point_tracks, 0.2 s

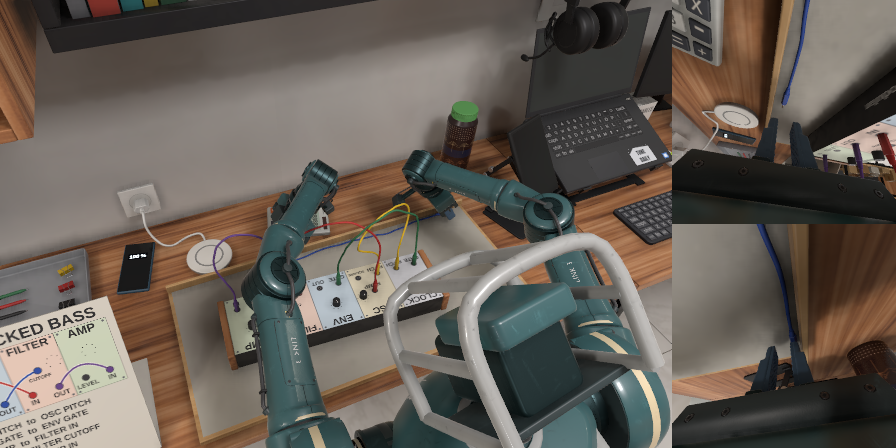R 281 -33 1266, 47 45 76, -40 -66 63, 19. L -141 59 1119, -52 74 43, 39 65 -65, 18. Base. Camera 919, 0 -70 -71
0: (431.0, 186.3, 1.174)
1: (450.4, 215.1, 1.254)
2: (442.1, 205.2, 1.278)
10: (298.1, 209.0, 1.067)
11: (274.5, 255.2, 1.106)
12: (269.2, 243.4, 1.131)
base: (0.000, 0.000, 0.000)

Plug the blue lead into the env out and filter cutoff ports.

0: (432.8, 189.0, 1.170)
1: (452.2, 218.0, 1.249)
2: (443.9, 208.1, 1.274)
10: (298.6, 212.1, 1.073)
11: (275.1, 257.9, 1.112)
12: (269.8, 246.1, 1.137)
